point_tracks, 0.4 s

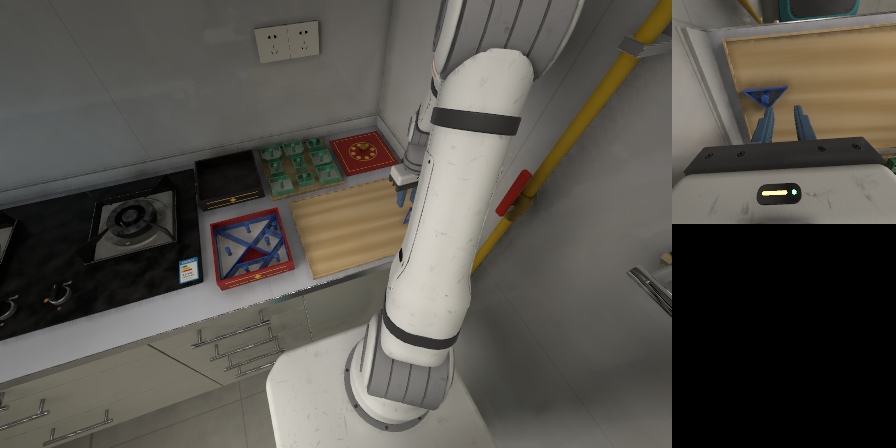R 190 -63 800, 0 60 80, -94 26 -20, 28. Base. Camera 688, 0 -60 -80
0: (415.8, 165.4, 0.704)
1: (414.0, 197.0, 0.805)
2: (397.8, 201.5, 0.795)
base: (0.000, 0.000, 0.000)

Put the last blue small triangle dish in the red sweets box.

0: (428.3, 163.7, 0.710)
1: (425.0, 195.3, 0.810)
2: (409.0, 199.6, 0.801)
